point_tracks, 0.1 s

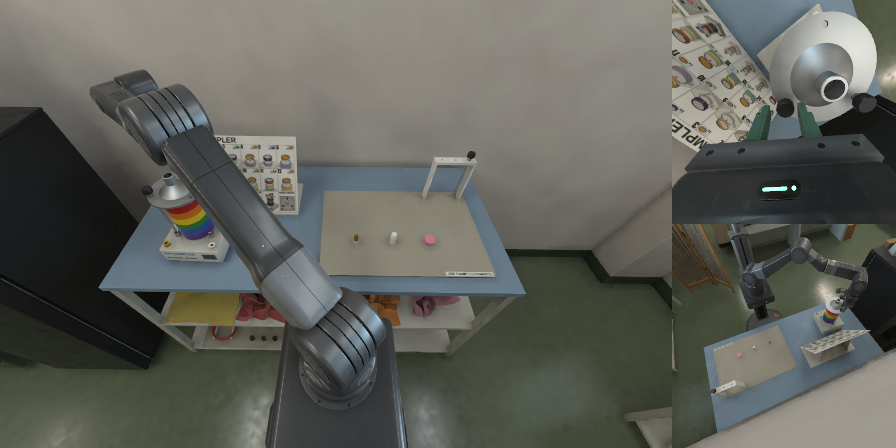R -483 -187 837, 0 65 76, -53 64 -55, 38. Base. Head 1 49. Camera 1571, 0 -65 -76
0: (159.9, 126.9, 0.746)
1: (186.7, 157.8, 0.853)
2: (170.7, 167.5, 0.821)
base: (0.000, 0.000, 0.000)
head: (0.018, 0.859)

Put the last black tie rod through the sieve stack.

0: (164.5, 114.7, 0.726)
1: (191.7, 148.1, 0.833)
2: (176.4, 158.1, 0.799)
head: (0.016, 0.859)
